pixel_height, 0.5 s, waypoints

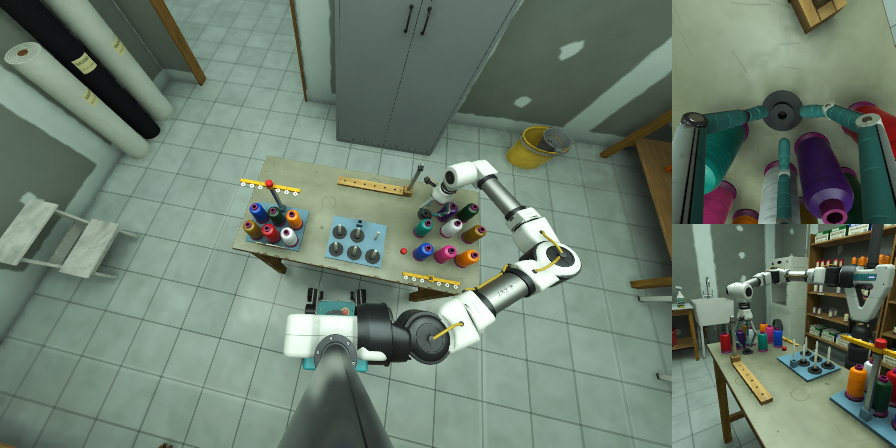R 418 982 445, 0 100 0, 95 0 31, 44, tips 0 -28 200, 25 14 200, -24 14 200. Base. Camera 1032, -1 93 36, 100 1 0

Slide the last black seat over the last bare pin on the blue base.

R425212022500499500499t500500500i500500500m500500500 B500500500
